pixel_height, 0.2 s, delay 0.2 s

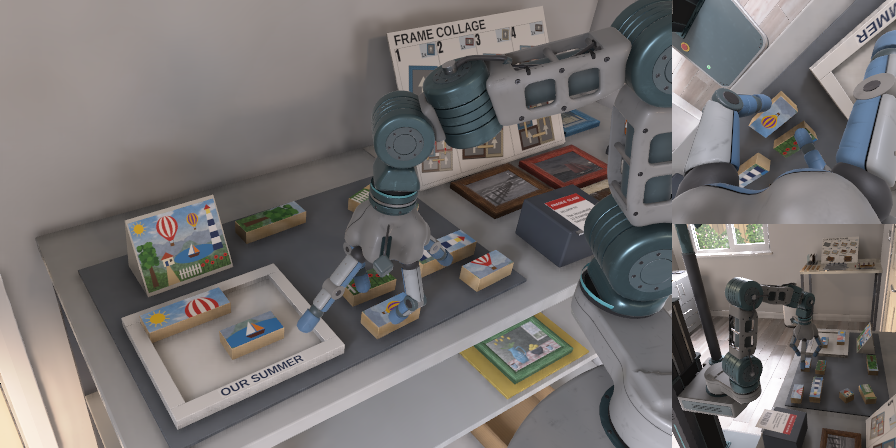R 91 592 654, -1 100 1, -59 -1 81, 52, tips 0 -36 158, 124 0 138, 0 35 157, -124 0 138. Camera 655, 3 58 81, 100 -5 0

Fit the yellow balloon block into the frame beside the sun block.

R382297061500500499501t500500500i500500500m500500500r500500500
